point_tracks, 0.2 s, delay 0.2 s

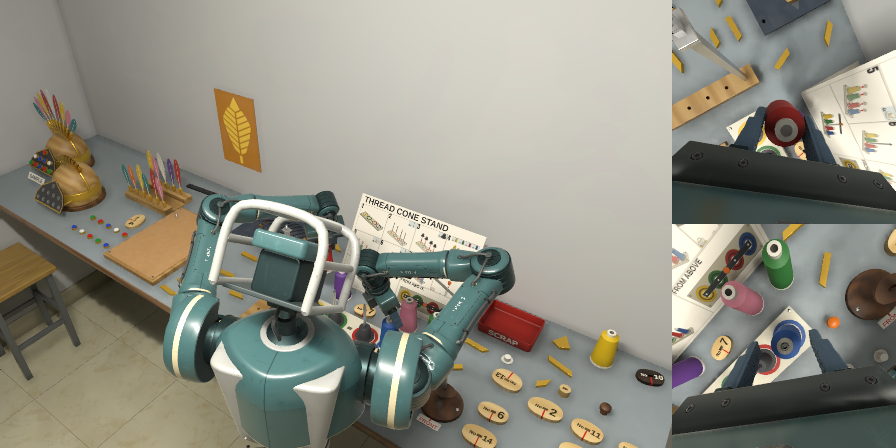R 149 242 1470, 34 69 64, 37 53 -76, 65. L -38 68 1649, -5 57 82, 97 -15 17, 47. Base. Camera 1204, -2 -82 -58
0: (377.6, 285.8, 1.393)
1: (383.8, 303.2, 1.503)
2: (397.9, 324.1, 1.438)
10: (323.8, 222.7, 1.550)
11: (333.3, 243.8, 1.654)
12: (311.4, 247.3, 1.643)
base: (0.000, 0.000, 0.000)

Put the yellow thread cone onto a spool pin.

0: (408.0, 282.3, 1.369)
1: (412.3, 299.1, 1.481)
2: (429.5, 320.5, 1.414)
10: (343.9, 225.1, 1.448)
11: (351.0, 247.8, 1.552)
12: (331.1, 251.0, 1.542)
